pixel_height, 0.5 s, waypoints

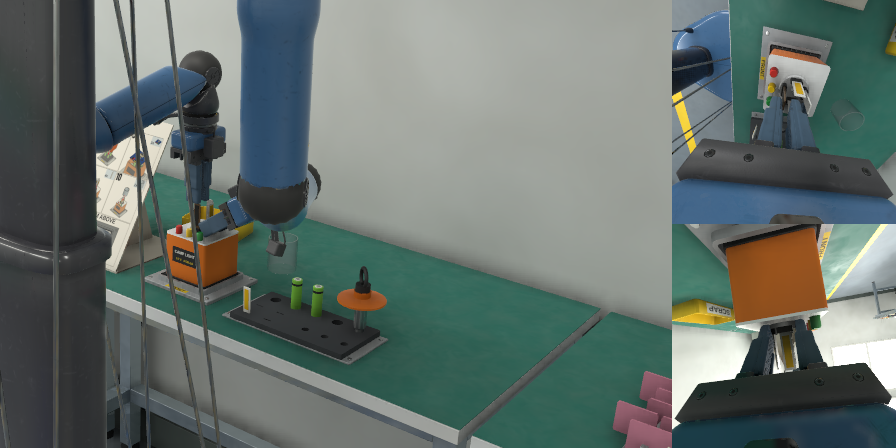R -177 644 1726, -68 56 47, -57 0 -82, 30. L -208 586 1726, 1 100 0, 57 0 82, 12. Base. Camera 765, 2 34 94, 100 -7 0

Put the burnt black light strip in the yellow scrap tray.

R213229113499500499499 L196205157500500501500 B500500500
